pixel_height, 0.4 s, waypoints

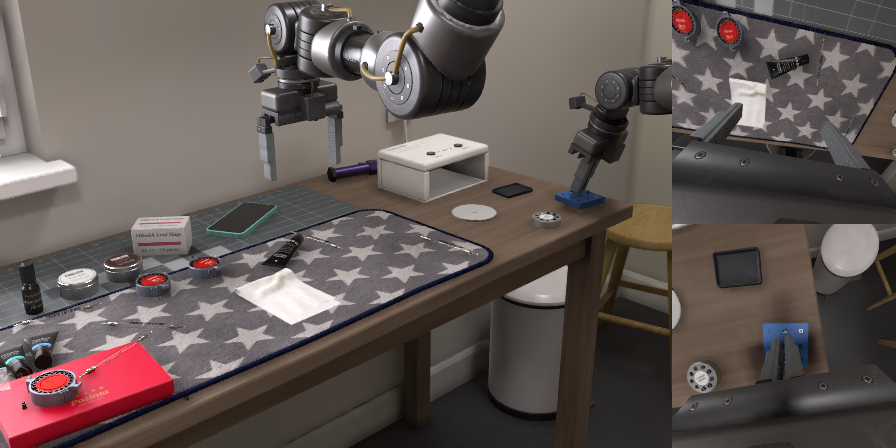R 453 511 1464, -22 94 26, 76 0 66, 5. L -64 364 1182, 0 100 0, 80 0 60, 110. Camera 546, -1 37 93, 100 4 0

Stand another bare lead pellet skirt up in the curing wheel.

R560185049500500500501 L302163182500500500500
